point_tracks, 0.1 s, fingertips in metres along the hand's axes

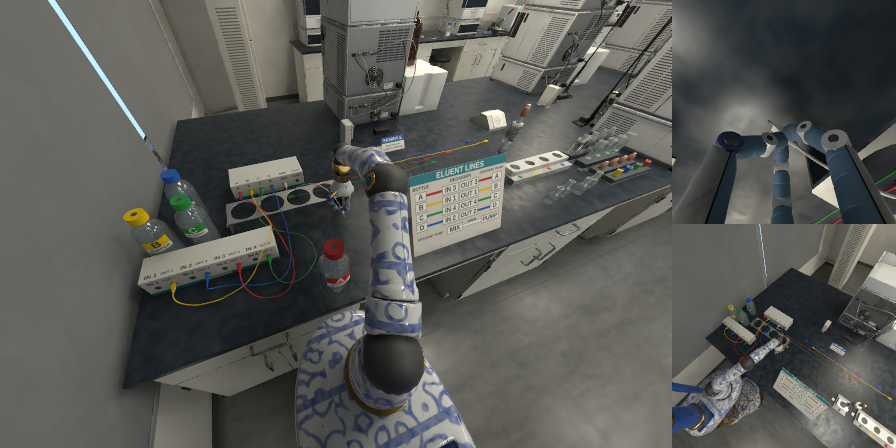R 25 -64 949, 1 71 71, -45 -63 64, 0, tips 0 -4 138, 10 1 143, -10 2 143. Base. Camera 717, 0 -66 -75
0: (341.2, 184.3, 0.864)
1: (342.1, 209.2, 0.943)
2: (339.8, 206.4, 0.956)
3 thumb: (0.000, -0.004, 0.138)
4 index: (0.010, 0.001, 0.143)
5 middle: (-0.010, 0.002, 0.143)
base: (0.000, 0.000, 0.000)

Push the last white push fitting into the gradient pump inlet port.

0: (337.0, 173.7, 0.845)
1: (339.6, 201.0, 0.919)
2: (334.9, 195.9, 0.942)
3 thumb: (0.000, 0.007, 0.131)
4 index: (-0.019, -0.011, 0.118)
5 middle: (0.019, -0.011, 0.118)
